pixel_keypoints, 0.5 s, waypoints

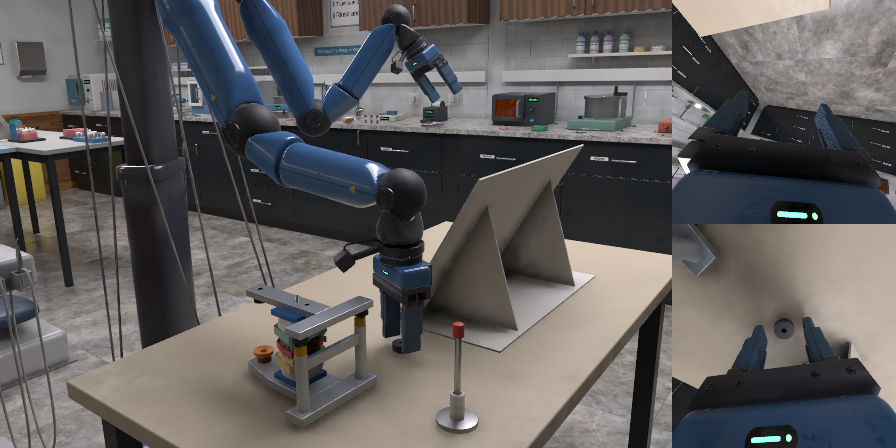R 100 173 956, 3 97 25, -40 -22 89, 52. L 283 -343 1617, 60 77 22, -38 2 93, 94. Base. Camera 439, -4 -97 -25

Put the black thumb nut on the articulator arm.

R563564503568680522559669484 L581246500595310500619296500 B500499500
